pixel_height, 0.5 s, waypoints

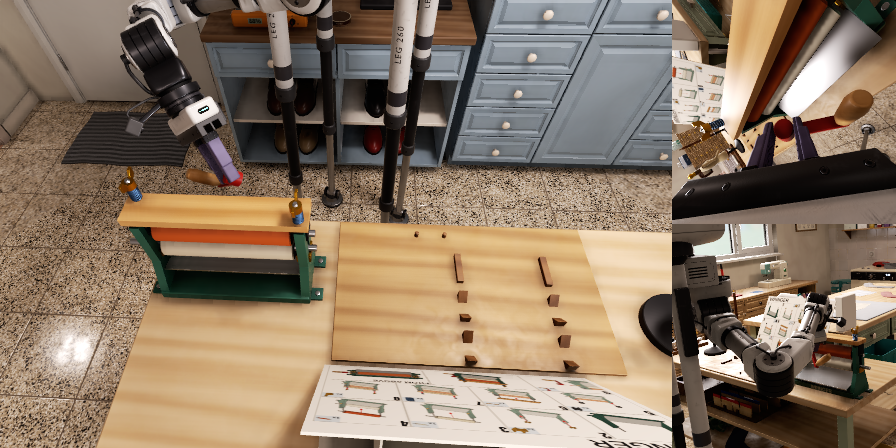R -196 517 492, 43 77 -48, -59 64 49, 25. Base. Camera 707, -2 80 60, 100 2 0

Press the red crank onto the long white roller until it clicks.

R146197141456504450475 B500500500
